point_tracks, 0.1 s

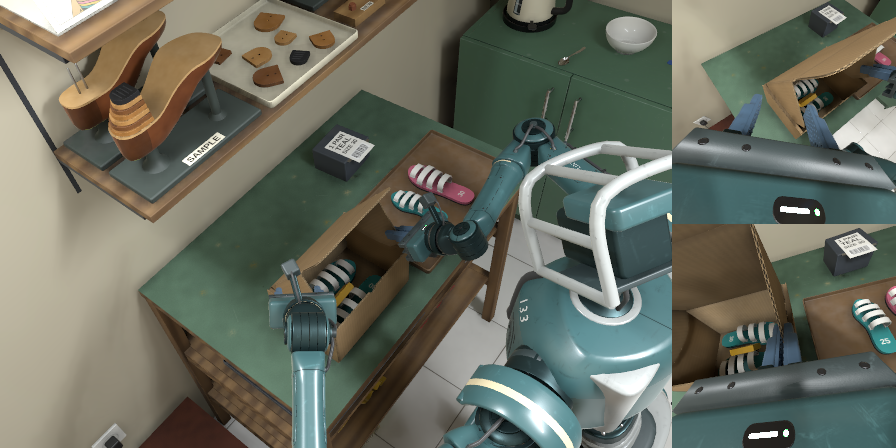R 125 20 1369, -63 -6 77, 63 -63 46, 3. L -69 128 1149, -13 -18 98, 99 -4 12, 60. Base. Camera 1250, -9 -63 -77
0: (433.2, 236.2, 1.276)
1: (389.0, 235.3, 1.364)
2: (395.0, 228.7, 1.374)
10: (302.3, 313.4, 1.031)
11: (319.0, 291.4, 1.153)
12: (275.7, 293.7, 1.144)
base: (0.000, 0.000, 0.000)

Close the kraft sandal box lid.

0: (433.2, 236.0, 1.276)
1: (388.7, 235.8, 1.363)
2: (395.2, 228.7, 1.375)
10: (295.6, 303.4, 1.026)
11: (316.3, 285.6, 1.148)
12: (273.0, 281.1, 1.140)
